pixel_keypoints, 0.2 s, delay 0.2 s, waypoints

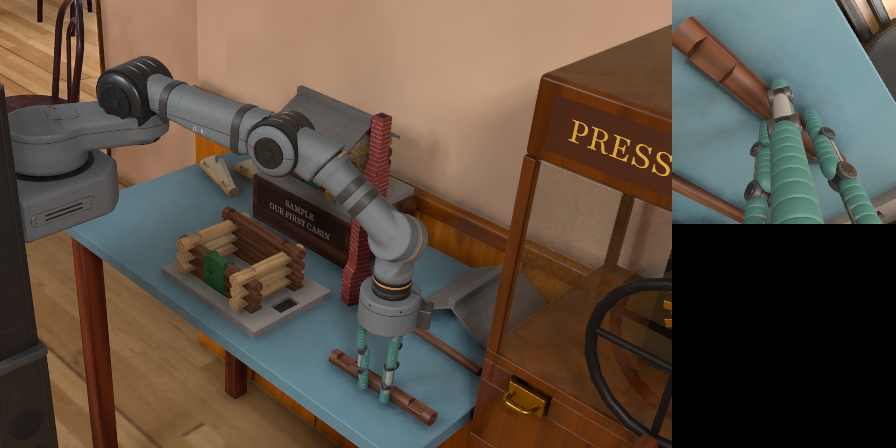R 74 277 1484, -7 86 50, -68 32 -66, 39. Base. Camera 997, 7 -86 -50

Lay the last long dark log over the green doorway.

R549651499551724496533743501 B500500500
